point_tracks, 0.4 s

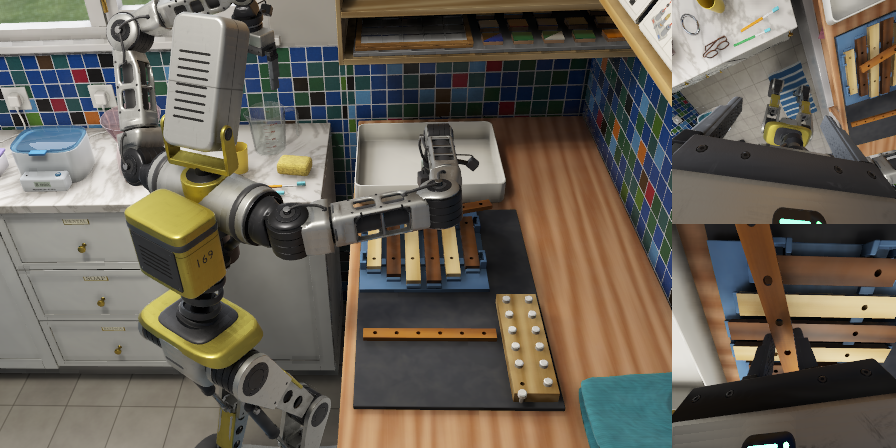R 249 -35 1753, 6 80 60, 19 58 -79, 27. L -188 -341 1641, 6 80 60, 78 34 -52, 110. Base. Camera 1132, -6 -80 -60
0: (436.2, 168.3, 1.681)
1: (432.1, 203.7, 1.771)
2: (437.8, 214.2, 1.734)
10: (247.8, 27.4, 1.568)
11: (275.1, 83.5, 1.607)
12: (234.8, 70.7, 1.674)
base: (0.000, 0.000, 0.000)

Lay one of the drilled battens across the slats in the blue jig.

0: (423.1, 170.1, 1.701)
1: (422.1, 207.8, 1.781)
2: (422.5, 212.6, 1.764)
10: (247.8, 27.4, 1.569)
11: (275.1, 83.5, 1.607)
12: (234.7, 70.7, 1.675)
